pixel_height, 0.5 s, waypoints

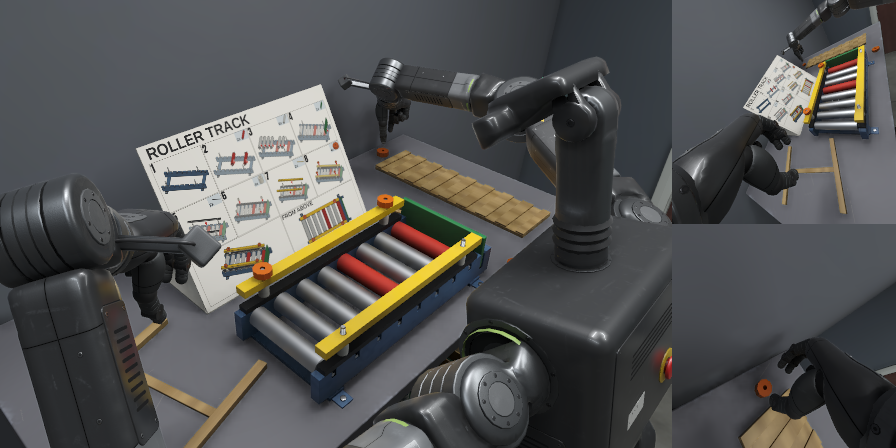R 139 625 1330, 3 100 9, 23 -10 97, 40, tips 14 19 124, 24 74 125, 6 74 125, -10 40 66, -21 39 59. L -174 412 467, 1 99 17, -8 17 -98, 38, tips 15 -20 124, 24 -73 125, 6 -73 125, -10 -40 66, -22 -39 59. Base. Camera 693, 1 56 83, 100 -2 0

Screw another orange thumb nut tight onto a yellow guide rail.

R382146025501500501501t500499500i500501500m500500500r500500500l500500500 L165291281500500500499t501500500i500500500m500501500r500500500l500500500 B500500500
